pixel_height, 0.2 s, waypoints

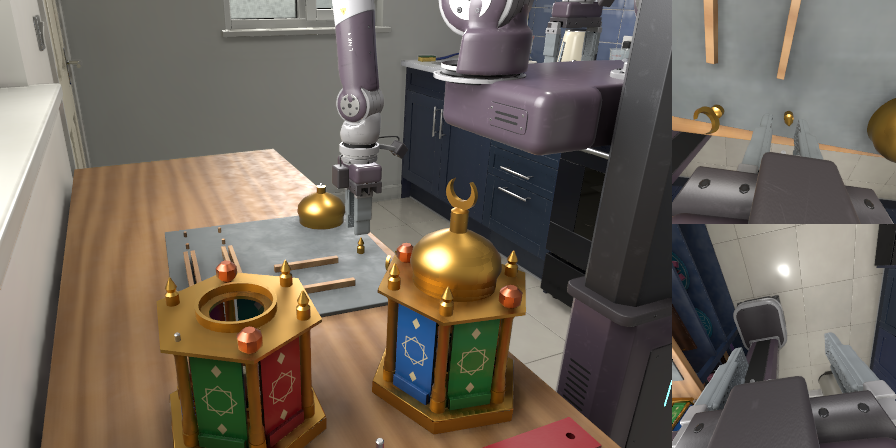R 506 137 1223, 0 100 0, 92 0 39, 94. L 40 391 929, 0 100 -1, -35 1 94, 29. Base. Camera 464, 0 39 92, 100 0 0

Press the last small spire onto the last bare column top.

R568062328500500500500 L360225064501500500500 B500500499
